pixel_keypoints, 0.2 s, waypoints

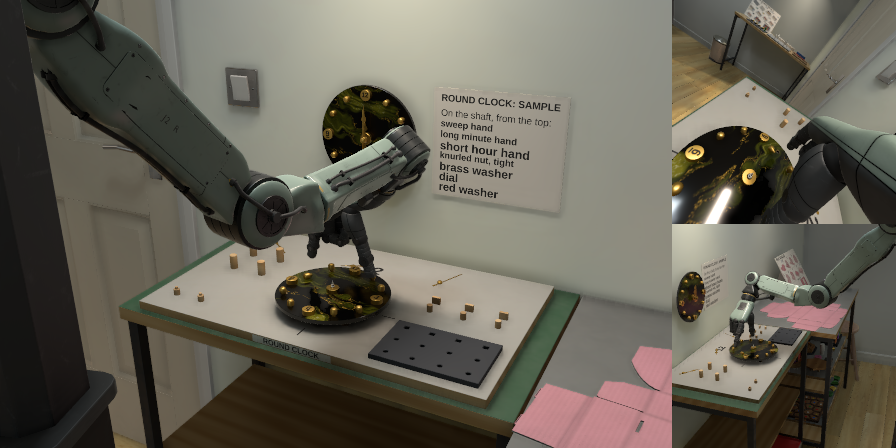R 8 68 1365, 1 92 38, -79 -23 57, 83, tips 20 -13 148, 20 125 148, 8 52 90, -13 48 80. Base. Camera 1517, -2 -93 -38

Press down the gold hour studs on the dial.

R500464498519565495482541502t499501500i500500500m500500500r500500500 B500500500
